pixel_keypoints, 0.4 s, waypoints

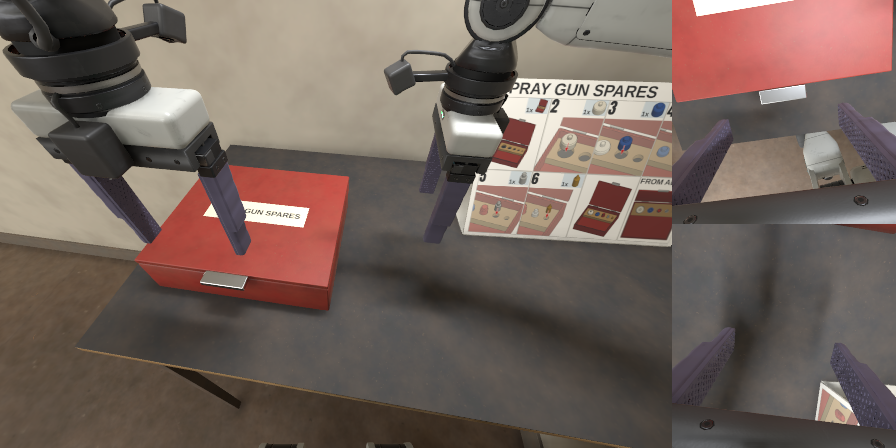R 150 -24 423, 0 67 74, 16 -73 66, 100. L -172 14 324, 0 67 74, 99 11 -11, 110. Head 0 48. Camera 445, 0 -67 -74

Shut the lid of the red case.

R617374500 L303385495
